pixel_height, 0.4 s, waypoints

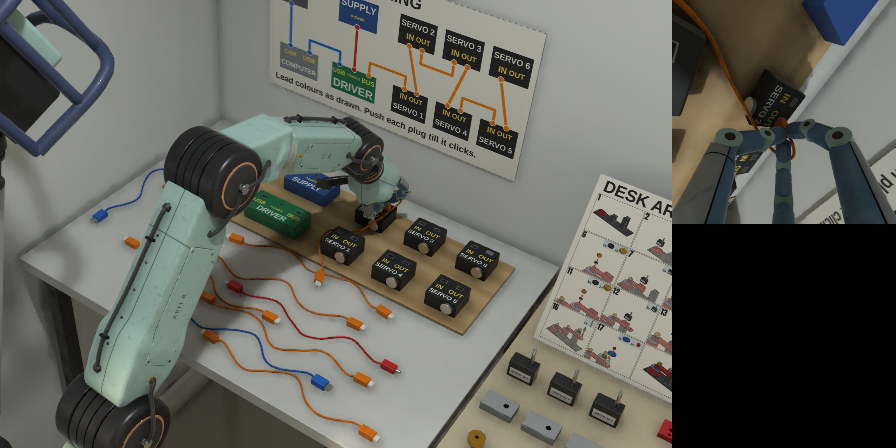R 149 1081 1382, 29 82 49, 40 -57 71, 5, tips 0 -7 140, 11 4 142, -12 6 143. Base. Camera 1152, 3 64 77, 100 -5 0

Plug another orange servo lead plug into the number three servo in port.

R370189128475489513525t500484507i508507505m492506504 B500500500
